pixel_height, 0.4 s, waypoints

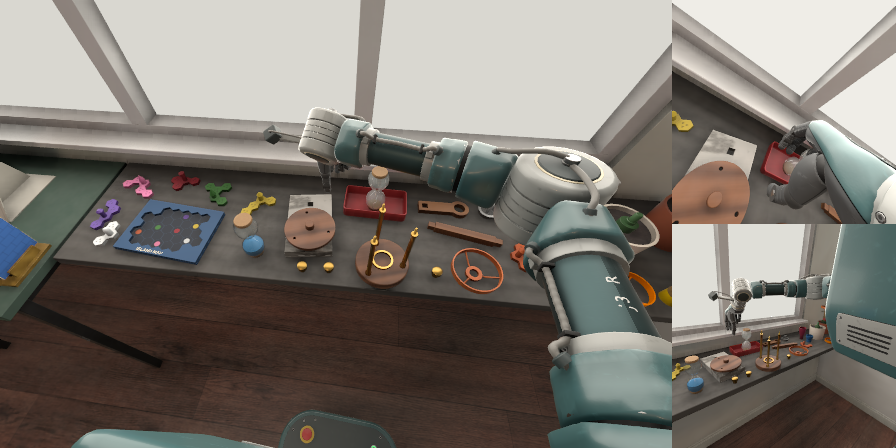R -12 484 503, -1 100 1, 22 -1 97, 52, tips 15 13 124, 23 80 125, 6 81 125, -10 40 66, -21 39 59. Base. Camera 664, 0 80 60, 100 0 0

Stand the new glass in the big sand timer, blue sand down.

R271197178500492500499t500500500i500500500m500499500r500500500l501500500 B500500500
